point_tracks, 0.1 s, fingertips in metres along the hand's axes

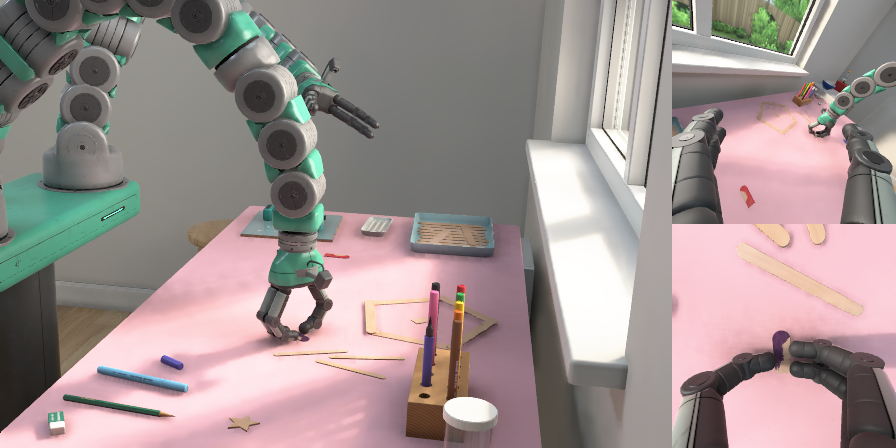R -63 177 1385, -3 96 27, -78 15 -61, 12, tips 0 -16 129, 12 13 130, -12 13 130. L 13 -210 1731, 44 49 -75, -77 -22 -60, 126, tips 0 75 145, 12 -74 147, -12 -74 147. Camera 545, 3 -96 -27
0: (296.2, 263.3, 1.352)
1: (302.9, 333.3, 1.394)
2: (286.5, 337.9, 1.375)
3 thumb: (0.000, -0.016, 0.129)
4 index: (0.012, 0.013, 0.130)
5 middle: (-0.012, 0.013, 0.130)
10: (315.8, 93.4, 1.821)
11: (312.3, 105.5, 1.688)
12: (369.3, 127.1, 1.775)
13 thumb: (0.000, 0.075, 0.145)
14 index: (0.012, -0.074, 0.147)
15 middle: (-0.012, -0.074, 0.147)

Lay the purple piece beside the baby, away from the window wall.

0: (295.6, 262.6, 1.352)
1: (299.2, 333.5, 1.391)
2: (289.0, 336.4, 1.378)
3 thumb: (0.000, -0.012, 0.126)
4 index: (0.012, 0.009, 0.128)
5 middle: (-0.012, 0.009, 0.128)
